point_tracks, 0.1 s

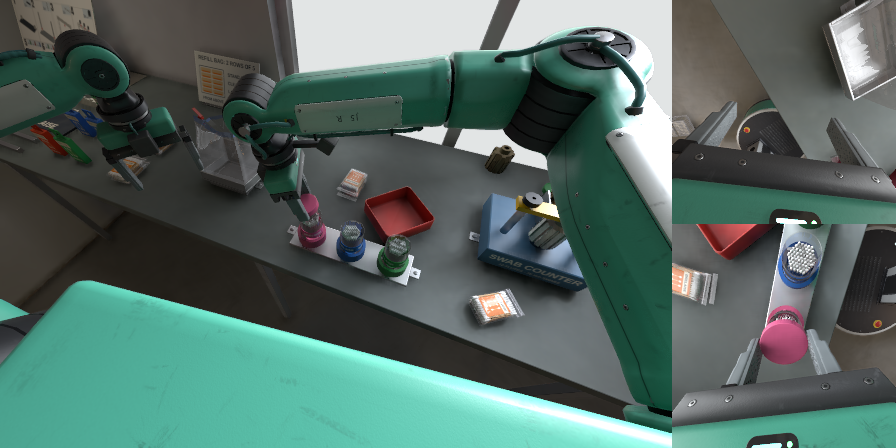R -65 -42 532, 23 57 79, 0 81 -58, 54. L -346 -105 543, 0 58 81, 87 -40 29, 110. Base. Camera 539, 0 -58 -81
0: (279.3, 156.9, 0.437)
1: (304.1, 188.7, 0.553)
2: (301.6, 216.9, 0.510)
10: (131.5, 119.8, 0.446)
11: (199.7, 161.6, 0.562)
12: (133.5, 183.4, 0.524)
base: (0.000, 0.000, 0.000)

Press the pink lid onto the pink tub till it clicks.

0: (279.4, 156.9, 0.437)
1: (304.0, 189.8, 0.552)
2: (301.7, 215.7, 0.512)
10: (131.4, 119.9, 0.446)
11: (199.6, 161.7, 0.563)
12: (133.4, 183.4, 0.525)
